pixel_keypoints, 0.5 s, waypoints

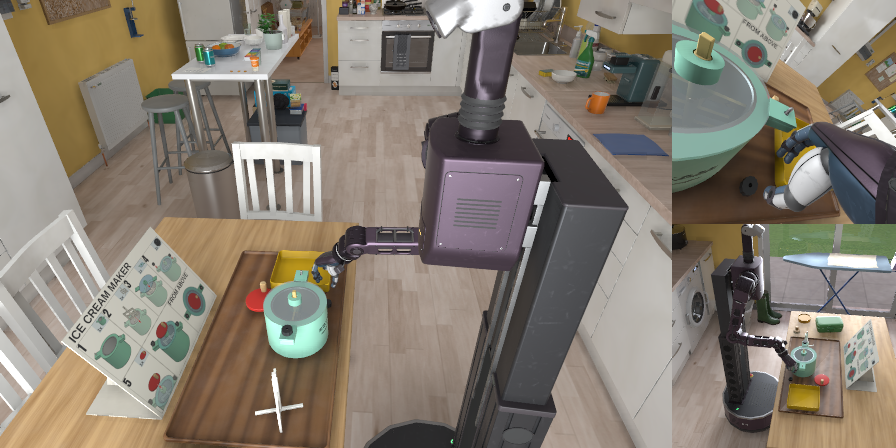R -29 167 1269, 2 83 56, -83 -29 47, 36, tips 12 15 104, 20 64 105, 6 64 105, -8 34 53, -18 34 49. Base. Camera 956, -2 -83 -56

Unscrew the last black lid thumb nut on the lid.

R481510434492569436473558439t500500500i500500500m500500500r500500503l500500500
